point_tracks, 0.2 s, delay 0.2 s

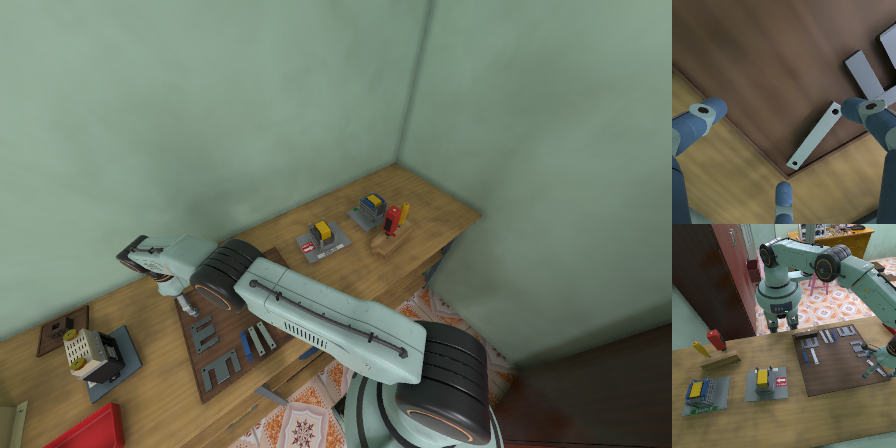R -484 240 759, 3 65 76, -53 65 -54, 110, tips 0 -63 147, 54 31 146, -55 31 146. Base. Camera 768, 0 -68 -73
0: (171.6, 277.2, 0.668)
1: (208.2, 278.7, 0.794)
2: (174.5, 310.3, 0.724)
3: (0.000, -0.063, 0.147)
4: (0.054, 0.031, 0.146)
5: (-0.055, 0.031, 0.146)
base: (0.000, 0.000, 0.000)

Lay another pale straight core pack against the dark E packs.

0: (173.0, 279.2, 0.674)
1: (209.1, 280.4, 0.800)
2: (175.8, 311.8, 0.730)
5: (-0.054, 0.031, 0.146)
